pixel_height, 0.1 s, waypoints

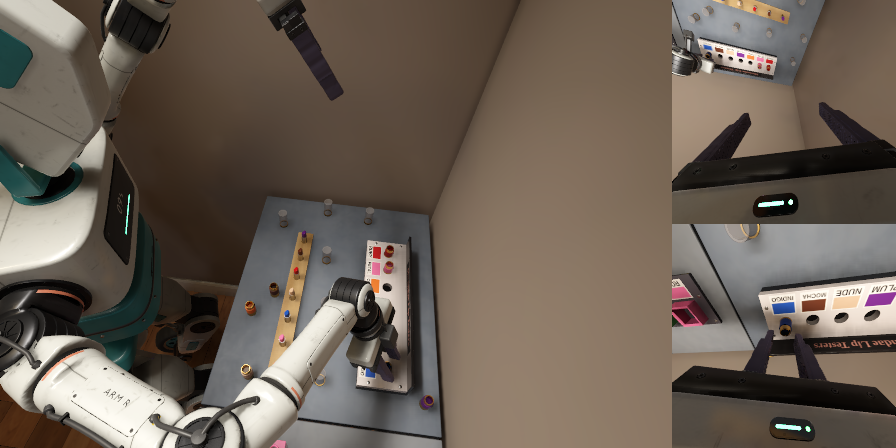R 154 781 233, 39 91 -16, 38 0 93, 38. L -8 309 573, 48 87 14, -28 0 96, 128. Base. Camera 858, 4 79 62, 100 -5 0

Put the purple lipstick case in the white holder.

R400365110500508500500 L321067549500500501500 B500500500
